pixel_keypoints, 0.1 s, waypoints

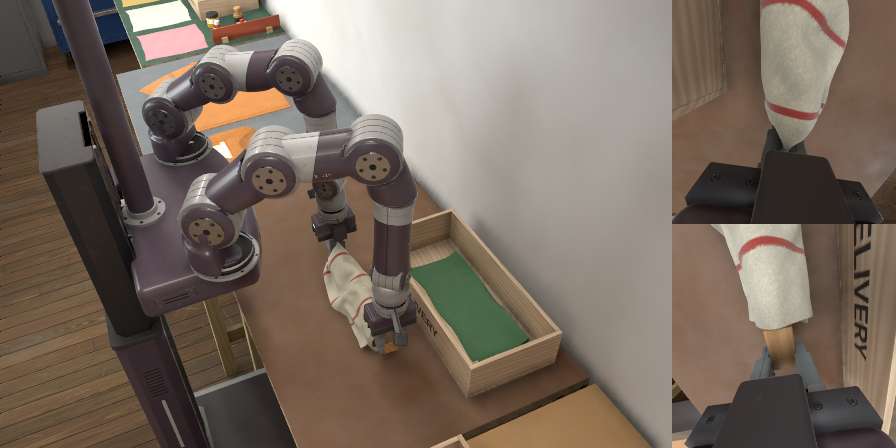R 111 246 1317, 5 71 70, 94 -27 21, 31. L 1 70 1539, 7 74 67, -93 28 -22, 9. Base. Camera 1923, -6 -75 -66

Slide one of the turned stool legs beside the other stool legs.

R551617504541676504560666503 L496485499495542500504539499 B500500500
